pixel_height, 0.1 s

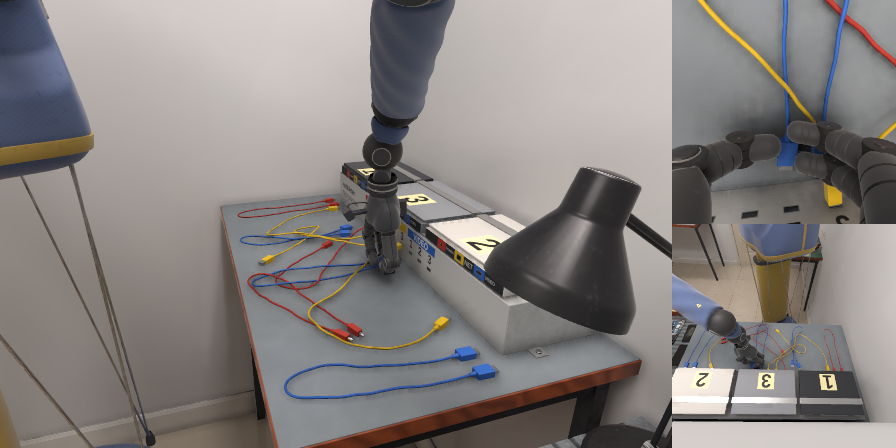R 97 447 893, 4 99 13, -20 -12 97, 8, tips 0 -14 158, 15 12 162, -15 21 159. Camera 464, 0 36 93, 100 1 0

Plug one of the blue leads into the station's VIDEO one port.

R383254041499498499492t500523484i500477484m500481491
